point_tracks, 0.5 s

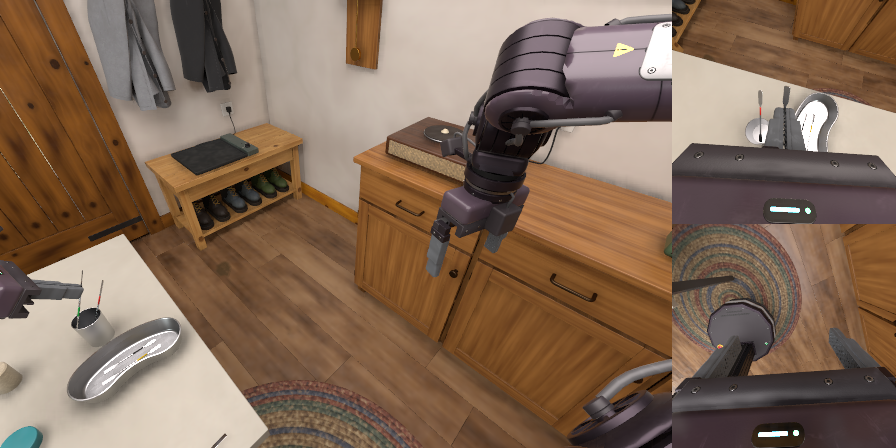R 200 48 481, 0 78 63, 90 -27 33, 110. L -472 120 551, 35 26 90, 84 34 -42, 2. Base. Camera 616, 0 -78 -63
0: (487.1, 188.6, 0.405)
1: (430.0, 267.1, 0.459)
2: (493.8, 241.9, 0.502)
10: (-23.0, 285.3, 0.443)
11: (73.8, 292.8, 0.546)
12: (68.0, 287.6, 0.555)
base: (0.000, 0.000, 0.000)

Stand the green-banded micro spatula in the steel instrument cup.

0: (486.9, 188.6, 0.405)
1: (429.8, 267.2, 0.459)
2: (493.6, 241.9, 0.502)
10: (-38.4, 294.1, 0.454)
11: (62.8, 286.3, 0.561)
12: (57.1, 282.1, 0.568)
